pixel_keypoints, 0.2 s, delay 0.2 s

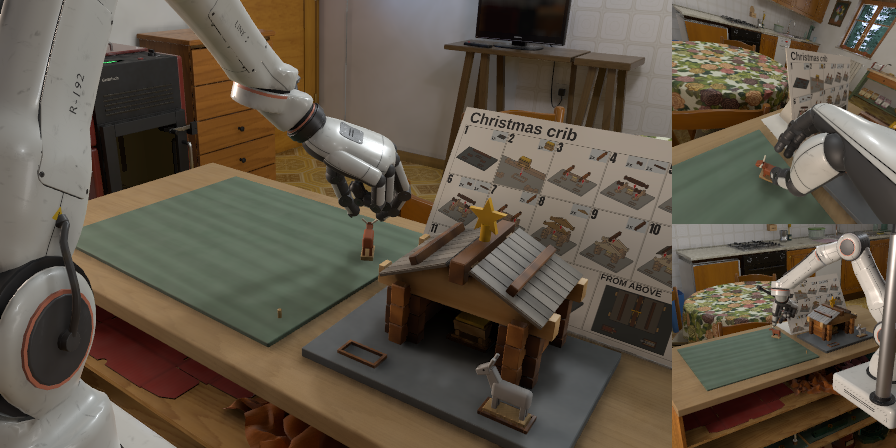R 55 -30 1084, 9 74 67, 99 -1 -13, 27, tips 21 42 177, 34 90 178, 9 91 178, -14 57 93, -30 56 85. Base. Camera 502, 1 -92 -39

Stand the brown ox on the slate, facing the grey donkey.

R525408484518478499542477499t500500500m500500500r500500500l501500499 B500500500
